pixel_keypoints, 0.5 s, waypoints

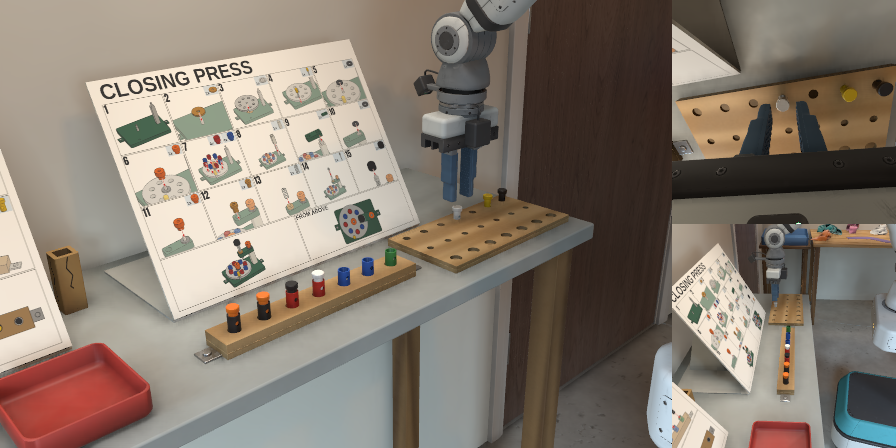R 182 -50 1097, 3 92 38, 81 -25 53, 24. Camera 424, -3 -93 -38

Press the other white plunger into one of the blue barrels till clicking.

R623347505610468505630459505
